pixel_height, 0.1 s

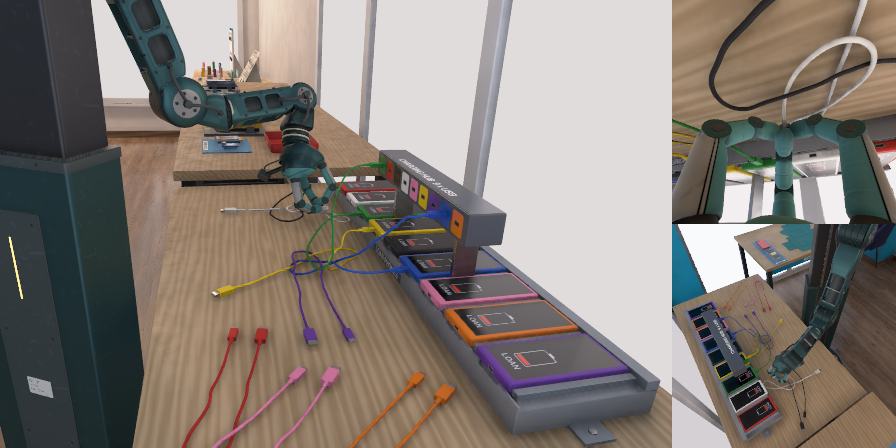R -13 381 1077, 43 90 0, 53 -25 81, 8, tips 0 -13 138, 14 8 140, 7 -4 128. Base. Camera 412, 2 36 93, 100 -4 0

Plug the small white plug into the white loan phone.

R324206036496472516492t500515488i479488483m503498498 B500500500
